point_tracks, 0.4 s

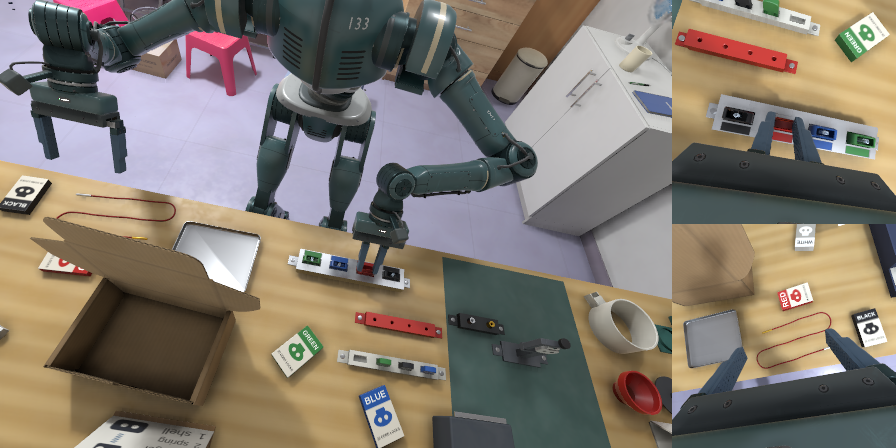R -460 -120 566, -21 86 46, -98 -20 -8, 110. L 73 97 702, -21 87 44, -98 -20 -8, 25. Base. Camera 676, 18 -51 -84
0: (73.3, 88.6, 0.510)
1: (121.6, 165.4, 0.571)
2: (47.8, 150.2, 0.560)
10: (381.9, 219.4, 0.649)
11: (357.5, 263.5, 0.701)
12: (376.7, 267.3, 0.704)
base: (0.000, 0.000, 0.000)

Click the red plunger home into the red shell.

0: (73.4, 88.5, 0.510)
1: (121.7, 165.4, 0.571)
2: (47.9, 150.2, 0.560)
10: (381.6, 219.1, 0.648)
11: (354.9, 262.9, 0.699)
12: (378.7, 267.6, 0.704)
